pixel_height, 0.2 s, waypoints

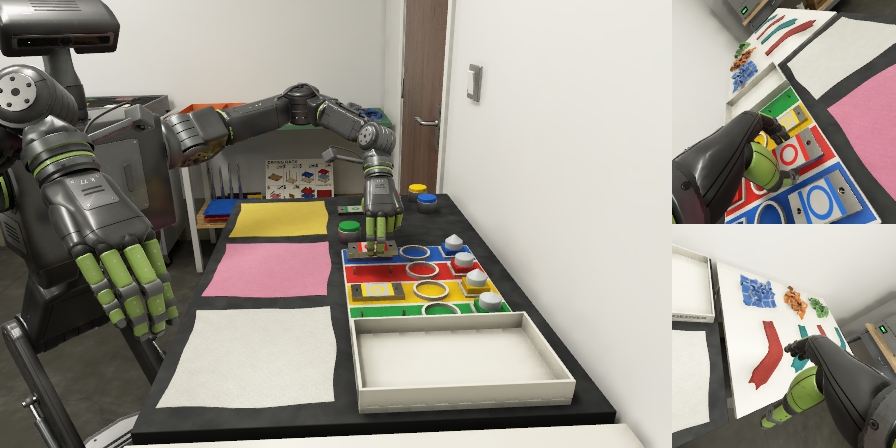R -220 264 439, 0 100 0, 77 0 -64, 96, tips 15 -12 123, 21 106 124, 4 106 125, -13 107 122, -28 104 102. L 70 421 897, 0 100 -2, -4 2 100, 45, tips 14 -16 124, 23 -76 125, 6 -76 125, -10 -43 56, -22 -42 51. Base. Camera 494, -1 38 92, 100 2 0

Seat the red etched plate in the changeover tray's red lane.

R134297230500500500500 L373251062499499501485t501479496i499510498m499511497r500500500l501501500 B500500500
